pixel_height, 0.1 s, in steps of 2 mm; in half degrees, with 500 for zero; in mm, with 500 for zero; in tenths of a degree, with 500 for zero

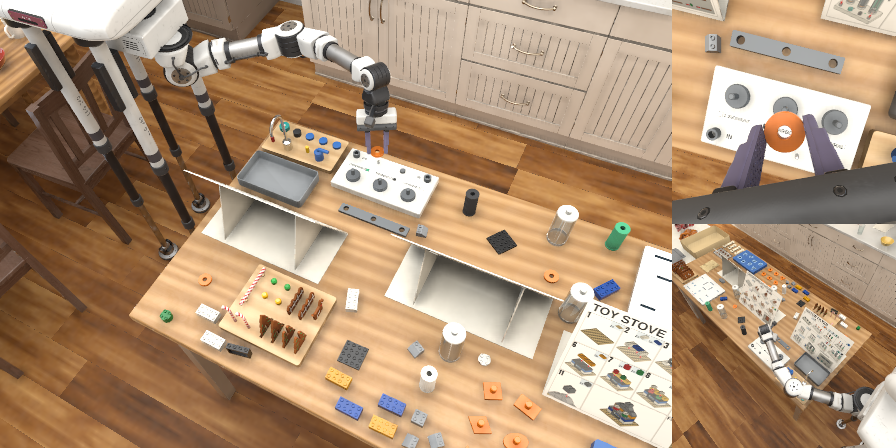R 27 1214 1087, 0 95 -30, -100 0 1, 38. Base. Camera 2249, -6 82 56, 100 8 0

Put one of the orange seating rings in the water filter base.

R378161491500532500490 B500500500
